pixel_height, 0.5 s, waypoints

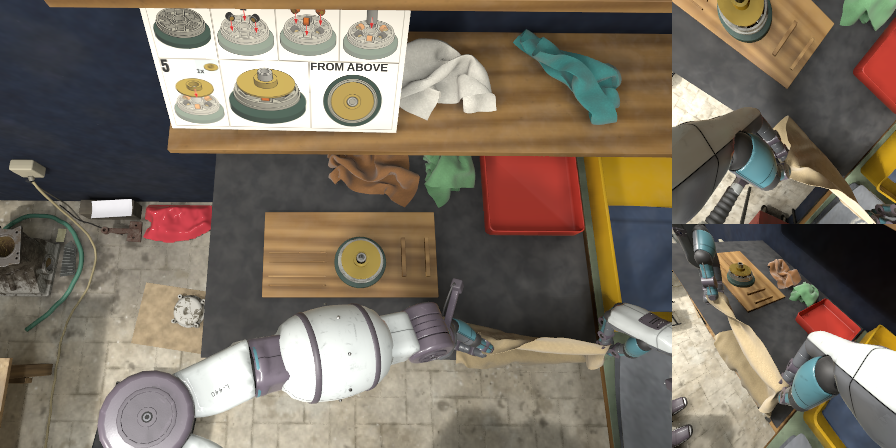R 569 1029 9, 0 94 -35, -43 31 85, 0, tips 16 50 154, 28 62 155, 6 63 155. L 311 1029 10, 87 40 -28, 36 -91 -19, 0, tips 21 -52 151, 29 -68 155, 6 -68 153. Base. Camera 1209, 0 97 26, 100 0 0

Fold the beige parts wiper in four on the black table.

R598317164500500500500t507524491i500484494m501491495 L478316164472477508500t503486495i500512495m500505498 B500500500
